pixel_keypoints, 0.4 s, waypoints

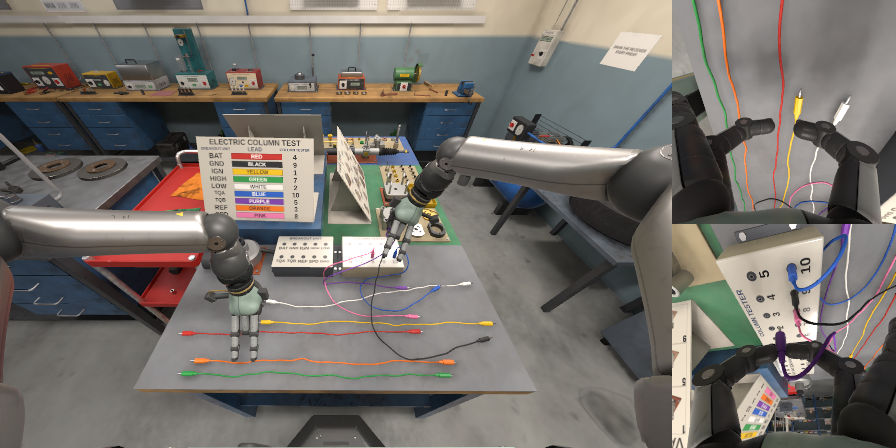R 168 27 720, -37 64 68, -11 70 -71, 6, tips 0 -15 128, 23 104 128, 0 9 130, -23 104 128. L -218 264 621, 3 79 61, 1 -61 79, 18, tips 0 19 129, 23 -101 131, 0 -17 131, -23 -101 131. Base. Head 0 44. Camera 687, 0 -72 -70

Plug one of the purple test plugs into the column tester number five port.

R573471568557507557556512567t500516489i500500500m500473478r500500500 L414607562426635554423653556t500501500i500498498m500500500r500498498 B500500500 E499500
